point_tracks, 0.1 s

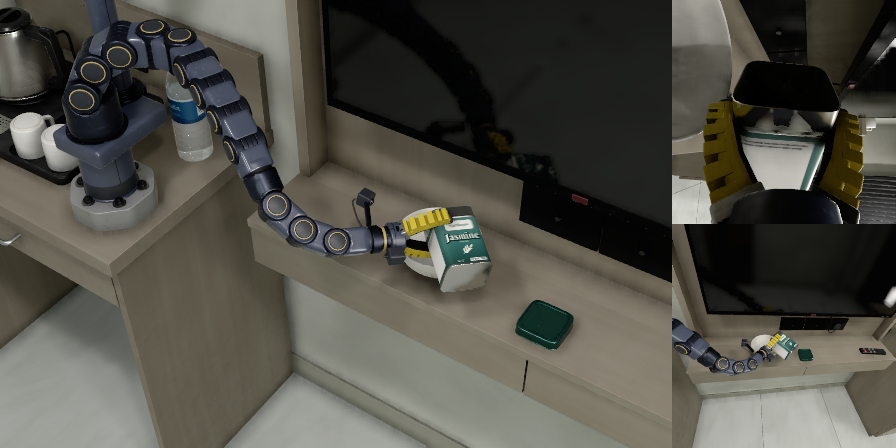R 166 16 1588, 97 -8 22, 13 -61 -79, 64. Camera 1226, -4 -74 -67
0: (366.0, 239.3, 1.562)
1: (432.2, 248.0, 1.621)
2: (443.0, 217.1, 1.555)

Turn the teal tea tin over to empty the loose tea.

0: (365.4, 238.2, 1.564)
1: (433.1, 247.0, 1.617)
2: (440.7, 215.5, 1.564)
